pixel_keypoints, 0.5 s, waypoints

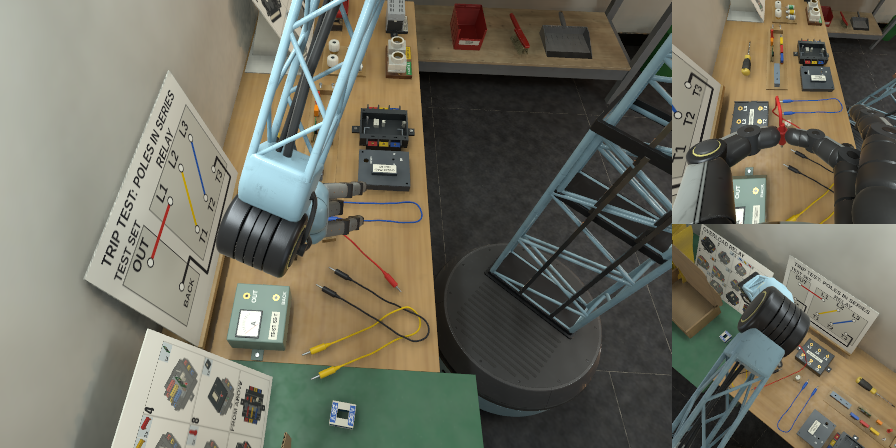R -53 -42 760, 11 -19 98, 99 9 -9, 5, tips 0 -17 159, 30 95 176, 0 11 161, -30 94 176. Camera 872, 1 -53 -85

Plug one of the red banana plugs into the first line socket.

R428523648424485615434483620t500516490i500501500m500474482r500500500
